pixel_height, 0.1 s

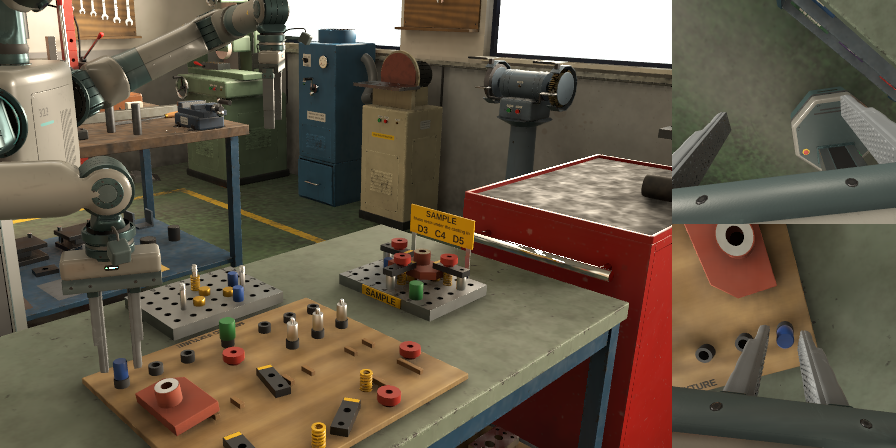R -306 488 871, -1 100 0, -95 -1 -31, 34. L -153 267 1674, 0 100 0, -4 0 -100, 128. Base. Camera 540, 0 31 95, 100 -1 0

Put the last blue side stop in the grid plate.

R120365042500500500500 L272118273500500500500 B500500500
